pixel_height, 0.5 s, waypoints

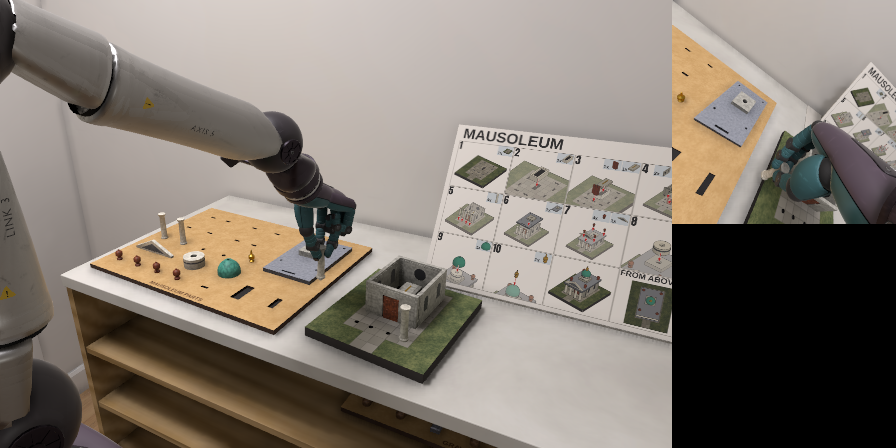R -24 371 756, 3 100 2, 54 -3 84, 0, tips 15 38 124, 24 52 125, 6 55 125, -10 42 56, -22 42 51. Base. Camera 486, 0 40 92, 100 0 0

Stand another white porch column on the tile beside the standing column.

R383281105501502499499t501513496i498494497m500493497r500499501l501499501 B500500500
